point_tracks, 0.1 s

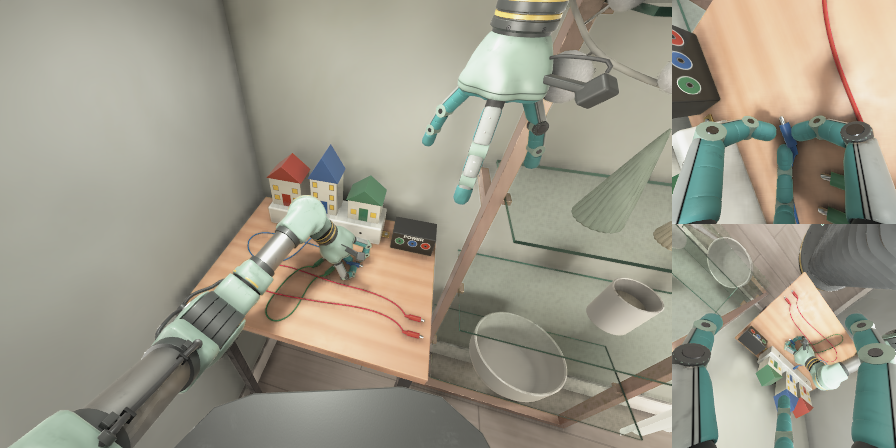R 188 -86 391, 1 73 68, -100 3 -3, 142, tips 0 -82 147, 71 41 147, -71 41 147. L 54 106 773, 49 53 69, -19 84 -51, 20, tips 0 18 132, 16 -9 133, -16 -8 133. Base. Head -2 43. Camera 611, 0 -73 -68
0: (508.1, 62.0, 0.309)
1: (530.7, 158.3, 0.393)
2: (413.7, 161.6, 0.389)
3: (0.000, -0.082, 0.147)
4: (0.071, 0.041, 0.147)
5: (-0.071, 0.041, 0.147)
10: (332.7, 240.4, 0.690)
11: (353.7, 269.0, 0.762)
12: (355.9, 255.6, 0.783)
13: (0.000, 0.018, 0.132)
14: (0.016, -0.009, 0.133)
15: (-0.016, -0.008, 0.133)
base: (0.000, 0.000, 0.000)
head: (-0.042, 0.746)

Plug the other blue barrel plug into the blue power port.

0: (509.0, 62.0, 0.309)
1: (530.9, 158.5, 0.393)
2: (414.1, 161.3, 0.389)
10: (331.5, 238.1, 0.691)
11: (353.0, 268.0, 0.760)
12: (356.2, 255.2, 0.779)
13: (0.000, 0.019, 0.132)
14: (0.015, -0.010, 0.133)
15: (-0.016, -0.006, 0.133)
